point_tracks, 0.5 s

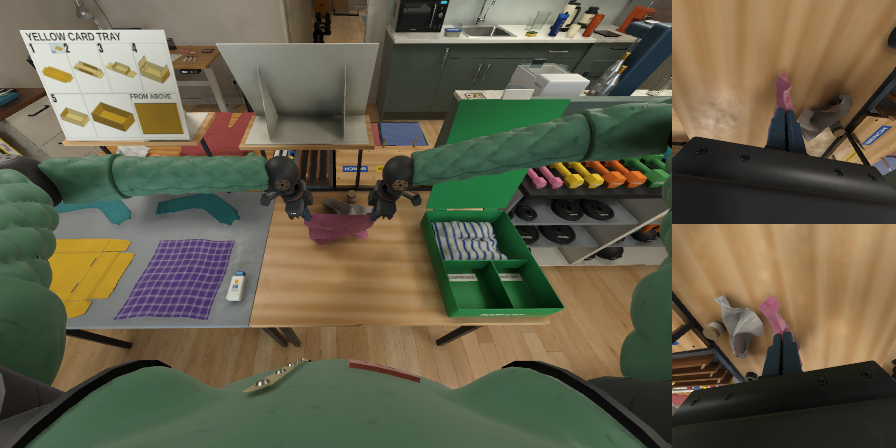R 126 -25 747, -18 50 85, 0 86 -51, 2. L -96 -25 749, 21 50 84, 1 -86 51, 2. Base. Head 0 52. Camera 764, 0 -61 -79
0: (386.0, 193.5, 0.646)
1: (372.5, 212.8, 0.753)
2: (373.0, 218.3, 0.742)
10: (293.2, 193.4, 0.648)
11: (306.5, 212.7, 0.755)
12: (306.1, 218.2, 0.743)
base: (0.000, 0.000, 0.000)
head: (0.002, 0.906)

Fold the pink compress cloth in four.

0: (386.0, 219.4, 0.644)
1: (372.2, 232.1, 0.755)
2: (372.6, 237.8, 0.746)
10: (292.6, 219.2, 0.646)
11: (306.3, 231.6, 0.757)
12: (305.9, 238.2, 0.747)
head: (0.000, 0.905)
